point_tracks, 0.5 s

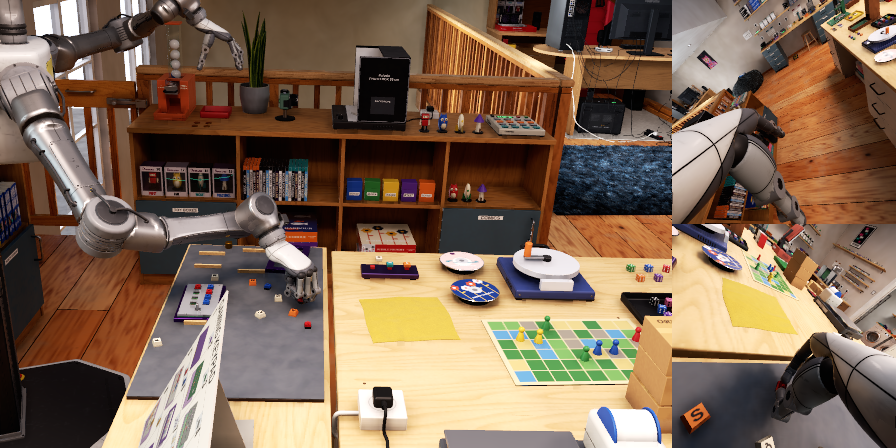R -81 179 1622, 2 94 34, 80 19 -57, 0, tips 18 39 123, 19 63 123, 7 47 74, -11 44 65. L -360 -489 2150, -4 93 37, -93 10 -35, 104, tips 9 10 133, 25 -112 135, 6 -113 135, -11 -113 131. Base. Camera 804, 4 -93 -37
0: (298.2, 252.3, 1.581)
1: (297.0, 298.6, 1.628)
2: (303.6, 300.8, 1.616)
3: (0.018, 0.039, 0.123)
4: (0.019, 0.063, 0.123)
5: (0.007, 0.047, 0.074)
6: (-0.011, 0.044, 0.065)
10: (217.9, 25.3, 2.105)
11: (198.9, 65.7, 2.128)
12: (238.4, 64.8, 2.172)
13: (0.009, 0.010, 0.133)
14: (0.025, -0.112, 0.135)
15: (0.006, -0.113, 0.135)
16: (-0.011, -0.113, 0.131)
base: (0.000, 0.000, 0.000)

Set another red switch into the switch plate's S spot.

0: (246.4, 234.1, 1.576)
1: (247.7, 282.3, 1.617)
2: (255.3, 283.1, 1.610)
3: (0.019, 0.048, 0.120)
4: (0.020, 0.056, 0.120)
5: (0.007, 0.048, 0.069)
6: (-0.011, 0.046, 0.062)
10: (217.4, 25.1, 2.104)
11: (198.5, 65.6, 2.127)
12: (237.9, 64.6, 2.171)
